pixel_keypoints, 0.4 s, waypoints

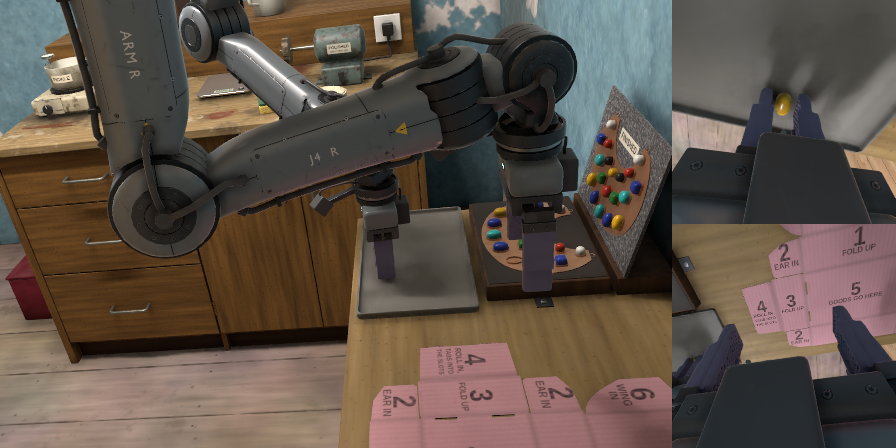R 210 31 738, 13 87 48, -7 49 -87, 94. L 79 66 1088, 13 87 48, 4 48 -88, 24. Base. Camera 609, -13 -87 -48

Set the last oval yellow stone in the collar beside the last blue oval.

R690391500 L540460500548563510547554490 B500500500
